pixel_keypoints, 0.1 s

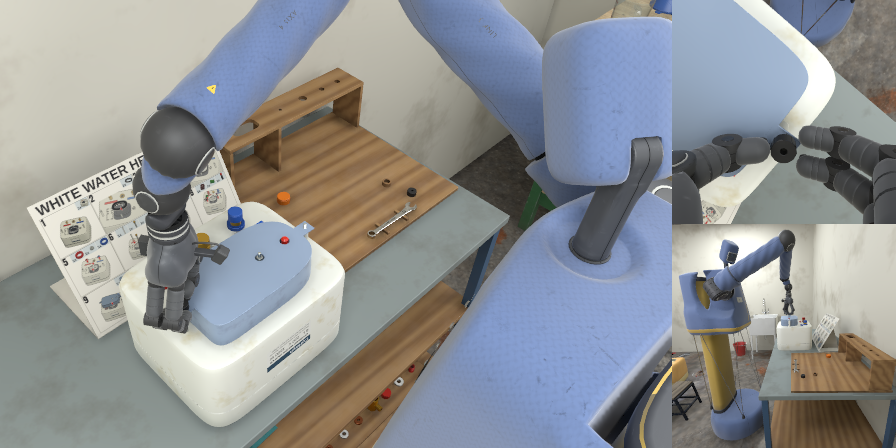R -254 137 1054, -7 71 70, -17 68 -71, 25, tips 0 -25 158, 15 23 160, -15 23 160. Base. Camera 1113, 7 -71 -70

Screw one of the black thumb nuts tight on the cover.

R338548500345607499347638501t500500500i500500500m500500500 B500500500
